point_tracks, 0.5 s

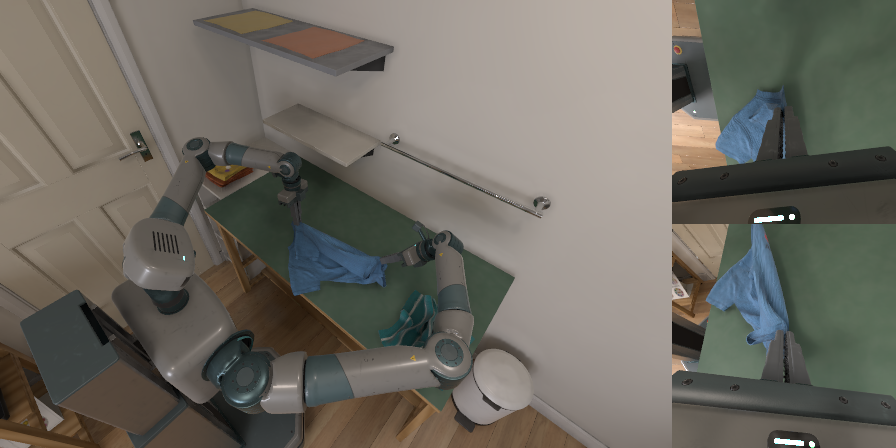R 177 131 1085, -60 26 76, 71 -26 65, 3. L -156 -12 1211, 3 76 65, 50 -58 65, 5. Base. Camera 995, 2 -68 -73
0: (409.9, 252.9, 0.994)
1: (381.9, 260.0, 1.077)
2: (385.8, 257.9, 1.093)
10: (293.1, 196.0, 1.133)
11: (298.3, 218.4, 1.219)
12: (294.8, 221.9, 1.203)
base: (0.000, 0.000, 0.000)

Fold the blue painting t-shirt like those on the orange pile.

0: (411.8, 251.7, 1.035)
1: (385.0, 258.6, 1.120)
2: (388.6, 257.3, 1.133)
10: (299.2, 196.4, 1.169)
11: (303.8, 218.2, 1.256)
12: (300.2, 221.7, 1.239)
base: (0.000, 0.000, -0.001)
